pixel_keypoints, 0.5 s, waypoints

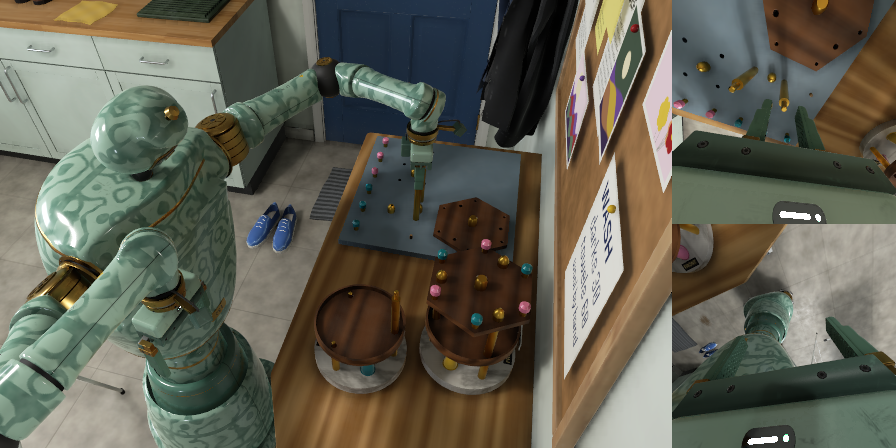R -252 193 912, 5 70 71, -41 67 -63, 110. L 198 -108 1307, 5 70 71, -10 71 -69, 34. Base. Camera 1016, -5 -70 -71

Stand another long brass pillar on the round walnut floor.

R330606500 L582403537 B500500500
